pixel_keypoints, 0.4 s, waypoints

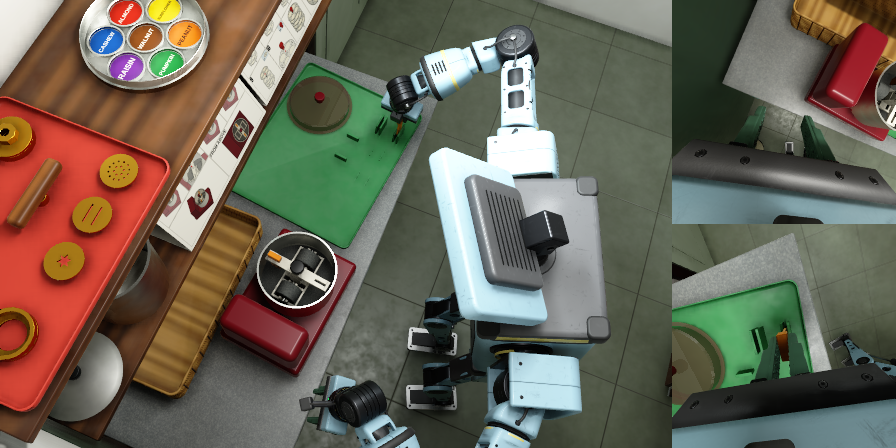R 197 -319 1948, 10 15 98, 88 45 -16, 13. L -43 399 1432, -45 26 85, 20 -90 38, 50. Base. Camera 1797, 3 -38 -93

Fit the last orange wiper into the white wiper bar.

R565311454560330456567333458 L505767500 B500500500
